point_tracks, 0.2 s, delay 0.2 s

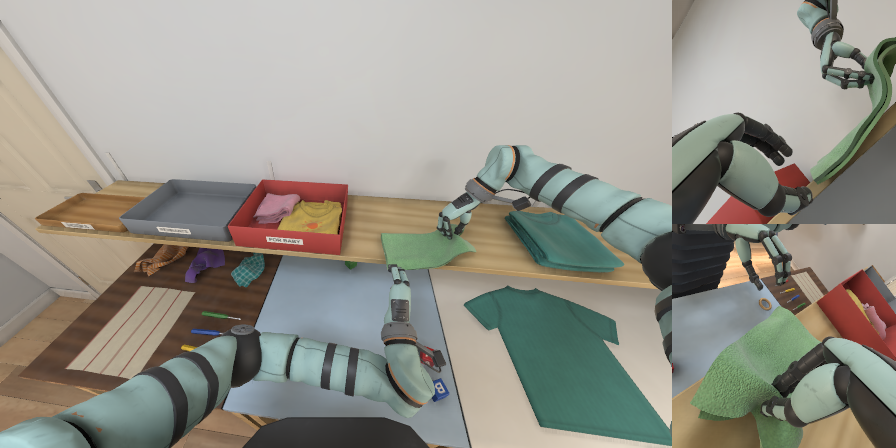R 301 27 590, 16 76 63, -99 15 8, 3, tips 13 26 105, 18 42 105, 7 42 105. L 136 133 525, 4 -20 98, -2 98 20, 36, tips 13 -15 104, 18 -64 105, 4 -64 105. Base. Head 0 40. Camera 793, 0 -76 -65
0: (457.8, 195.1, 0.514)
1: (453.9, 232.7, 0.589)
2: (444.9, 234.0, 0.591)
3: (0.013, 0.026, 0.105)
4: (0.018, 0.042, 0.105)
5: (0.007, 0.042, 0.105)
10: (407.2, 309.4, 0.408)
11: (392.2, 290.6, 0.531)
12: (393.9, 268.5, 0.520)
13: (0.013, -0.015, 0.104)
14: (0.018, -0.064, 0.105)
15: (0.004, -0.064, 0.105)
base: (0.000, 0.000, 0.000)
head: (0.000, 0.700)

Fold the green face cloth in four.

0: (444.3, 190.1, 0.508)
1: (450.0, 227.5, 0.577)
2: (441.9, 229.5, 0.581)
3: (0.016, 0.059, 0.090)
4: (0.016, 0.024, 0.096)
5: (0.004, 0.033, 0.100)
10: (410.0, 310.2, 0.407)
11: (395.6, 291.4, 0.530)
12: (397.6, 269.2, 0.519)
14: (0.018, -0.065, 0.105)
15: (0.004, -0.063, 0.105)
head: (0.002, 0.699)
